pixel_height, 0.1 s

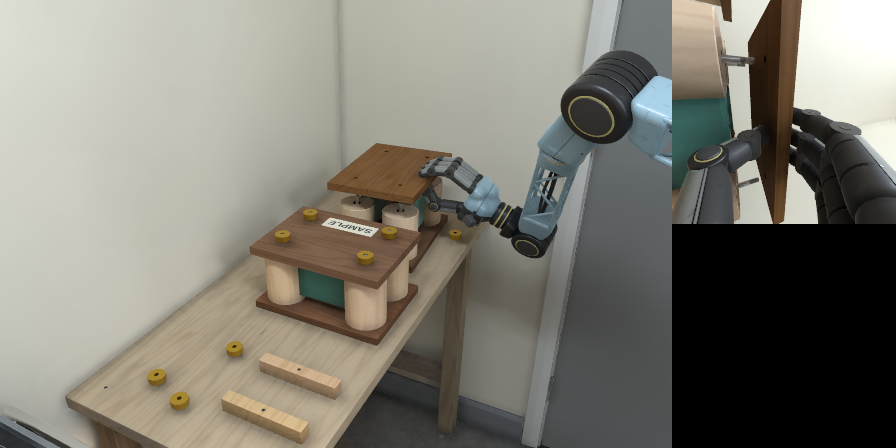R 206 560 1306, -83 -40 40, 36 -92 -17, 13, tips 0 -30 175, 30 8 177, 0 7 178, -30 7 177. Base. Camera 754, -1 47 88, 100 3 0

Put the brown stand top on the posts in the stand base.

R429172195500499499487t500522494i500485492m500481490r500484492 B500500500
